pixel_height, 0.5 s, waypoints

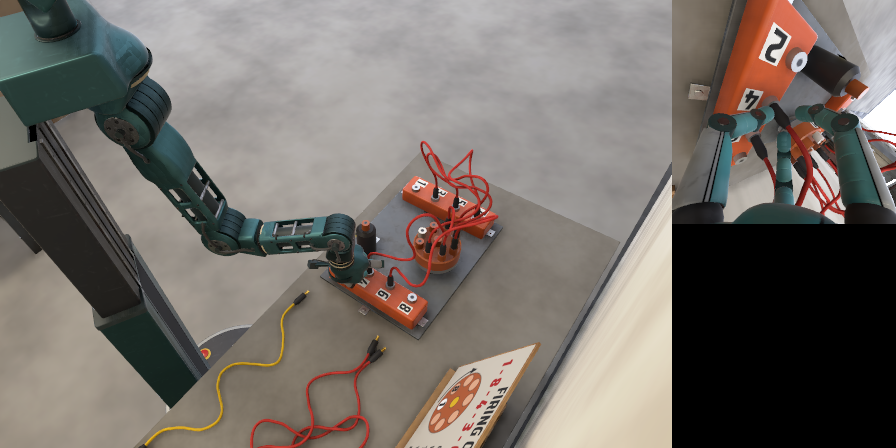R -4 1077 753, 39 78 49, 49 -63 61, 31, tips 0 -23 153, 21 12 153, -21 12 153. Base. Camera 1180, -6 77 64, 100 8 0

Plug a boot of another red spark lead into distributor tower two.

R354267149501501492499t500500500i499500500m501500500 B500500500
